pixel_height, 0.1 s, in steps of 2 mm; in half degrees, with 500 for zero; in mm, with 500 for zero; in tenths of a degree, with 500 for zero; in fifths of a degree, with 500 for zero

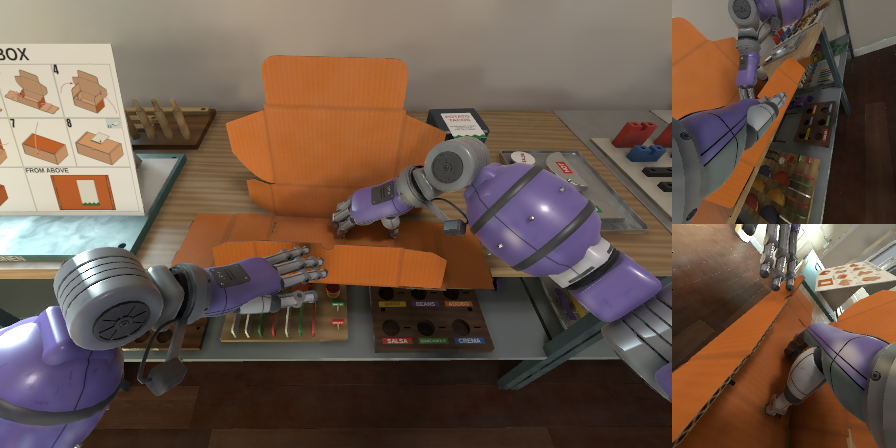R 61 445 377, 0 97 24, -100 -1 4, 81, tips 13 -1 125, 18 97 125, 4 94 125, -12 92 122. L -98 429 205, 8 99 7, -75 11 -65, 29, tips 55 -104 74, 27 -143 97, 4 -153 102, -22 -149 92. Base. Head 0 48. Camera 1301, 0 74 67, 100 0 0

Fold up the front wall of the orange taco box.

R368238422498500498499t502499500i503497501m500502500r500500500 L246333430508516490499t501500500m500500500r499502502 B500500500
